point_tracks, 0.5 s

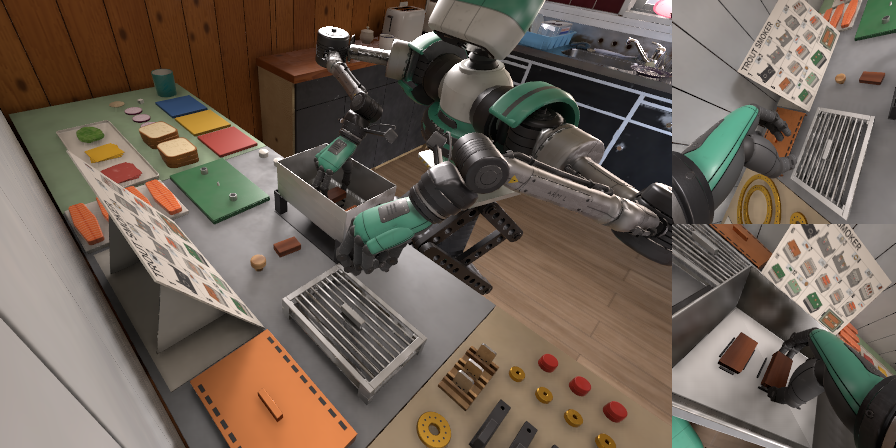R -6 -82 914, -6 76 65, -74 40 -54, 54, tips 15 11 124, 24 80 125, 7 80 125, -10 42 56, -22 42 51. L 54 63 555, -6 76 65, 100 2 7, 30, tips 15 -24 124, 24 -69 125, 6 -69 125, -10 -40 66, -21 -39 59. Base. Camera 638, 7 -76 -65
0: (335.6, 149.6, 0.836)
1: (343.0, 186.1, 0.934)
2: (321.7, 196.2, 0.894)
3: (0.015, 0.011, 0.124)
4: (0.024, 0.080, 0.125)
5: (0.007, 0.080, 0.125)
6: (-0.010, 0.042, 0.056)
7: (-0.022, 0.042, 0.051)
10: (380.9, 201.8, 0.477)
11: (385.4, 263.3, 0.557)
12: (353.9, 263.0, 0.553)
13: (0.015, -0.024, 0.124)
14: (0.024, -0.069, 0.125)
15: (0.006, -0.069, 0.125)
16: (-0.010, -0.040, 0.066)
17: (-0.021, -0.039, 0.059)
base: (0.000, 0.000, 0.000)

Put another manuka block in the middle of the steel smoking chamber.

0: (334.6, 155.3, 0.846)
1: (340.4, 191.9, 0.940)
2: (323.5, 200.2, 0.908)
3: (0.018, 0.042, 0.118)
4: (0.022, 0.064, 0.123)
5: (0.006, 0.065, 0.122)
6: (-0.011, 0.042, 0.056)
7: (-0.021, 0.041, 0.052)
10: (380.9, 201.7, 0.477)
11: (385.4, 263.3, 0.557)
12: (353.9, 262.9, 0.553)
